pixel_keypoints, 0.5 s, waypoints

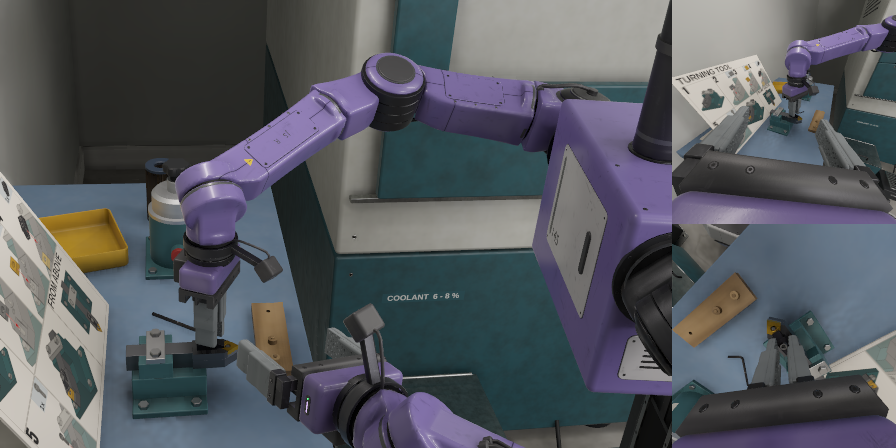R -171 146 1223, -7 87 49, -27 46 -85, 16. L -44 129 915, -54 -29 79, 83 -5 55, 94. Camera 842, 7 -87 -50

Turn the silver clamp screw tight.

R375547500377653495371665506 L522765500
